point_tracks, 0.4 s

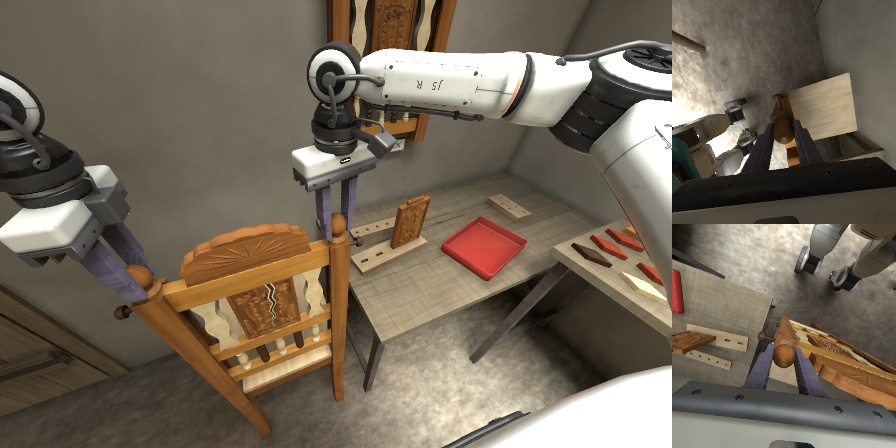R 1 7 474, 0 75 66, -83 37 -42, 36. L -305 89 380, 0 75 66, -25 -64 73, 35. Base. Head -20 41. Camera 697, 0 -75 -66
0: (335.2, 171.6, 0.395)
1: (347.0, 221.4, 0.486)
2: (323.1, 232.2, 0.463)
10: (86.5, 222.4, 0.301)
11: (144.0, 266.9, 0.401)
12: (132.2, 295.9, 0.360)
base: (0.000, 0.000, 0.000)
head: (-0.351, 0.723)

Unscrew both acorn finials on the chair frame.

0: (335.4, 171.7, 0.395)
1: (339.7, 219.9, 0.489)
2: (330.7, 233.9, 0.459)
10: (86.6, 222.2, 0.301)
11: (134.3, 272.6, 0.392)
12: (143.3, 288.6, 0.370)
base: (0.000, 0.000, -0.001)
